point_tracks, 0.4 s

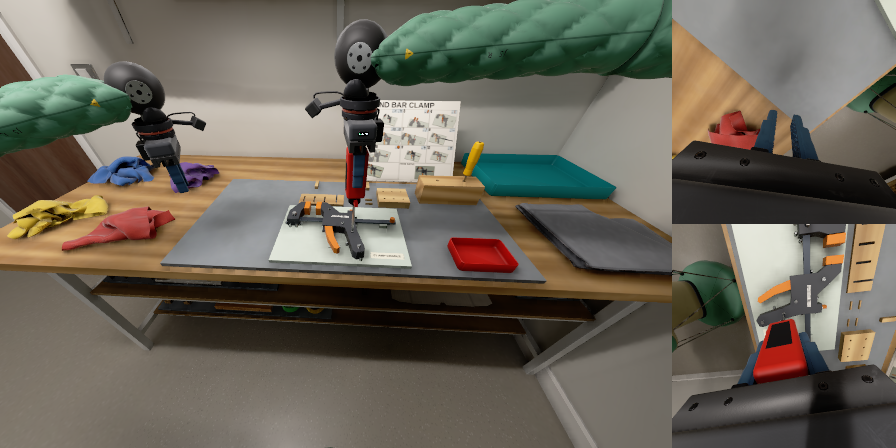R 43 -104 487, 1 78 63, -6 -63 77, 42. L -386 -98 564, 0 78 63, 45 56 -69, 21. Base. Head 3 38. Camera 435, 0 -78 -63
0: (358.1, 115.6, 0.411)
1: (357.0, 182.1, 0.463)
2: (353.2, 168.9, 0.511)
10: (158.0, 135.2, 0.488)
11: (181.5, 187.7, 0.550)
12: (181.8, 180.5, 0.578)
base: (0.000, 0.000, 0.000)
head: (0.055, 0.672)

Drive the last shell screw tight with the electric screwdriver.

0: (358.2, 111.6, 0.407)
1: (356.9, 178.1, 0.462)
2: (353.5, 167.3, 0.502)
10: (158.3, 135.4, 0.488)
11: (181.6, 187.8, 0.550)
12: (181.9, 180.7, 0.578)
